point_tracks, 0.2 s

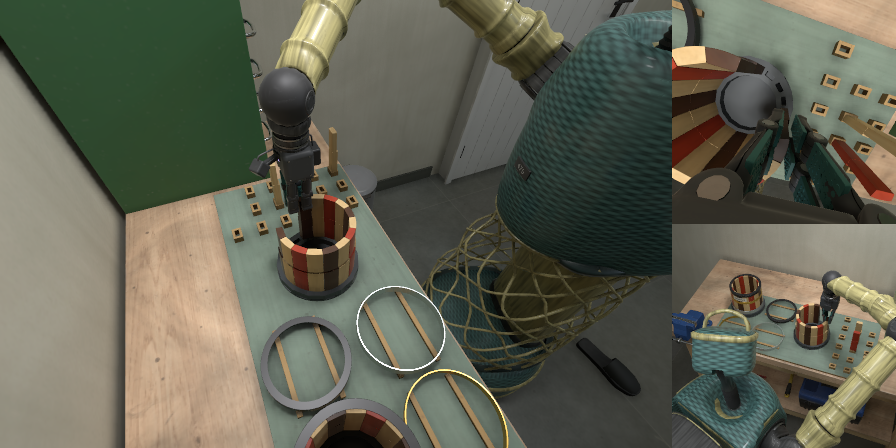R -80 -49 690, -1 65 76, -38 -71 60, 13. Base. Camera 653, 1 -65 -76
0: (292.1, 153.5, 0.599)
1: (299.5, 204.8, 0.681)
2: (294.6, 194.5, 0.700)
base: (0.000, 0.000, 0.000)

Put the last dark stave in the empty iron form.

0: (292.1, 154.0, 0.600)
1: (300.5, 207.4, 0.677)
2: (293.5, 192.6, 0.705)
